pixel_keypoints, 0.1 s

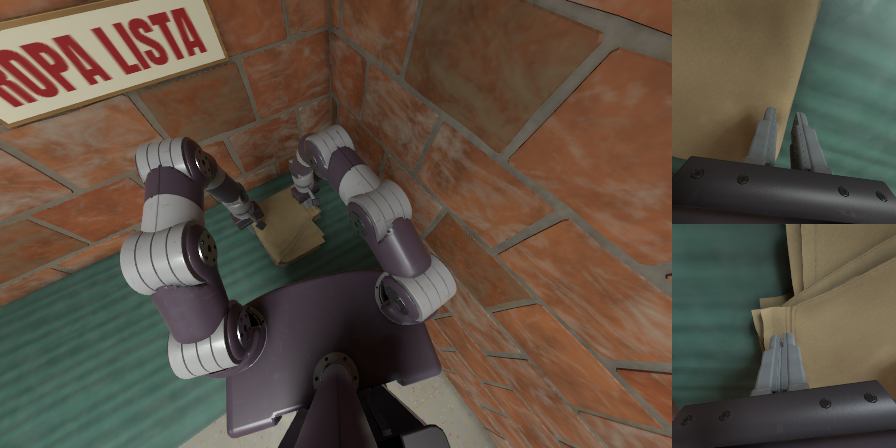R -113 -82 918, -1 45 89, -75 59 -30, 2. L -305 13 861, 0 45 89, -78 56 -28, 20. Base. Camera 1653, 0 -46 -89

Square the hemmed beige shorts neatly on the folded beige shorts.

R471442500478465502471472498 L409480500 B500500500
